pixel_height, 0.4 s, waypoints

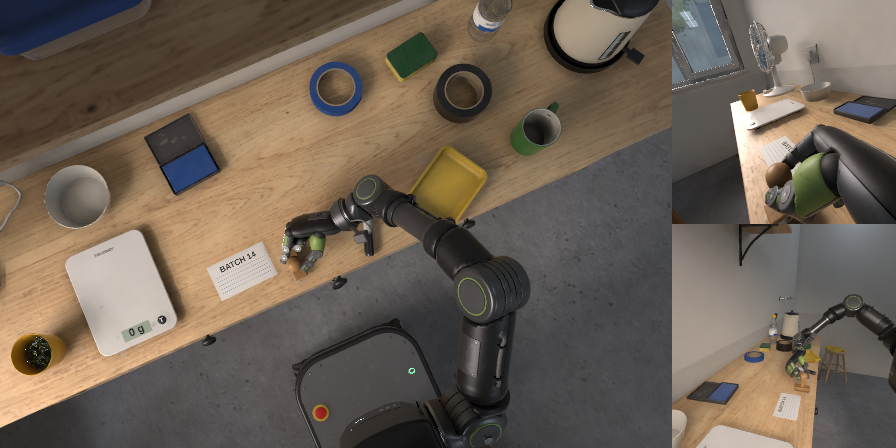R -70 1283 73, -28 56 -78, -94 0 34, 15, tips 16 29 113, 18 70 113, 6 50 66, -12 46 60, -25 44 56. Camera 1344, 1 99 11, 100 -1 0

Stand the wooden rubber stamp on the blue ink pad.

R286253100501522500486t501510497i501492499m500500497r500500498l500500497
